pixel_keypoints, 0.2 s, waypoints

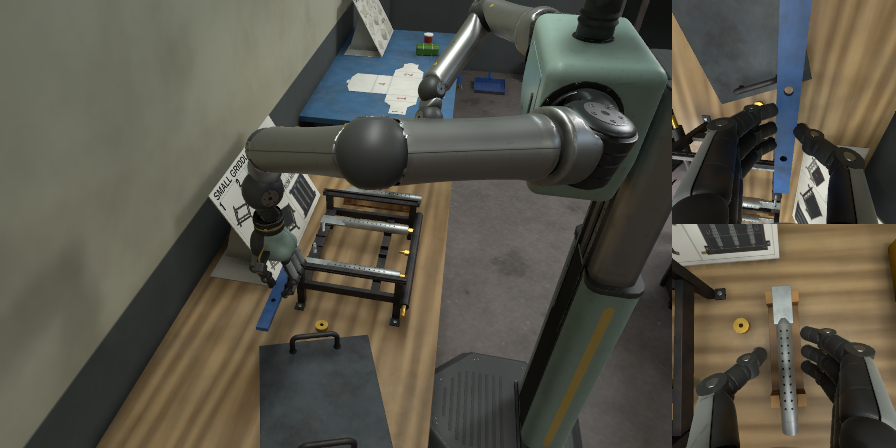R 141 -141 1527, -47 61 63, 22 -61 76, 39, tips 0 -29 145, 23 27 146, 0 28 146, -23 27 147. L -116 123 1066, 7 80 60, -97 -9 23, 17, tips 0 20 144, 23 -15 146, 0 -15 146, -23 -14 146. Base. Camera 933, -1 -79 -62

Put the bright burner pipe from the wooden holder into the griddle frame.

R568387500544438498547420502t500500500i500500500m500500500r500500500 L436518499439583498449585501t500463479i500526486m500517493r500526486 B500500500
